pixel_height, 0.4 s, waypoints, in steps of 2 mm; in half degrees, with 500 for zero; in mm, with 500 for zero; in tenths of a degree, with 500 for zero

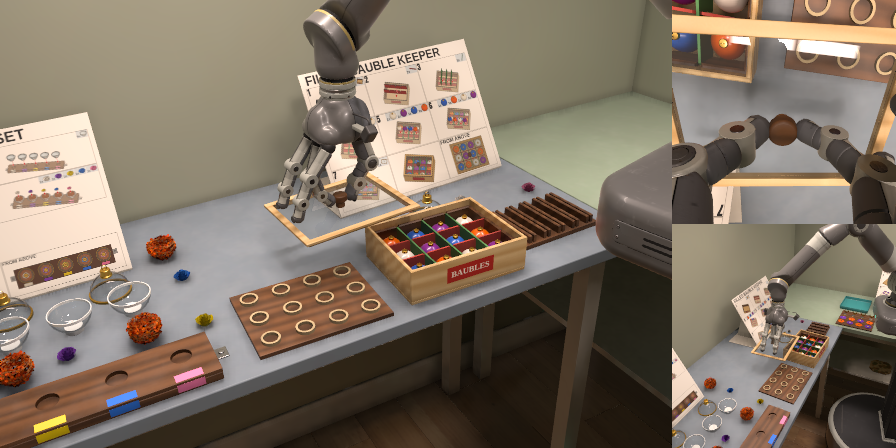R -29 519 1031, -5 100 -2, -87 -5 -49, 20, tips 0 -24 176, 30 96 175, 0 19 178, -30 95 176. Base. Camera 1455, -3 49 87, 100 7 0

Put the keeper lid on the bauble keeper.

R393191469500506499485t500509497i500499500m500485494r500500500 B500500500
